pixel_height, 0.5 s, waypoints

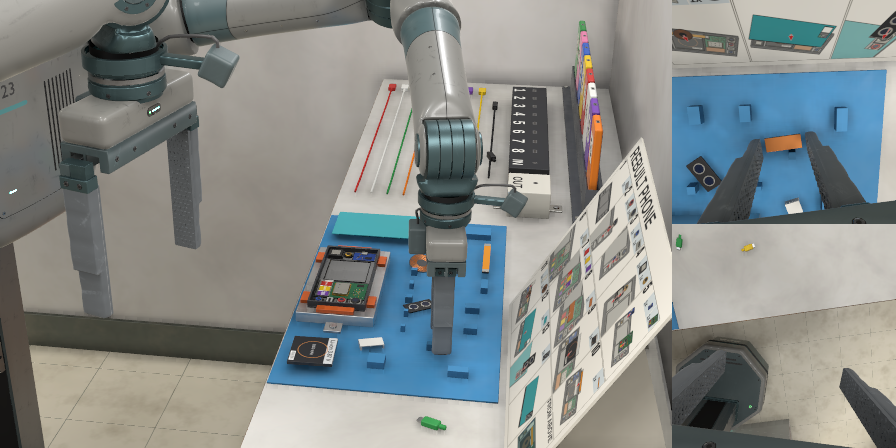R -175 454 846, 0 100 0, -43 0 -90, 128. L 132 746 1198, 0 100 0, -5 0 -100, 49. Base. Camera 768, 0 44 90, 100 1 0

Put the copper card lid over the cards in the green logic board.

R144264314 L439338011499500501500 B500500500
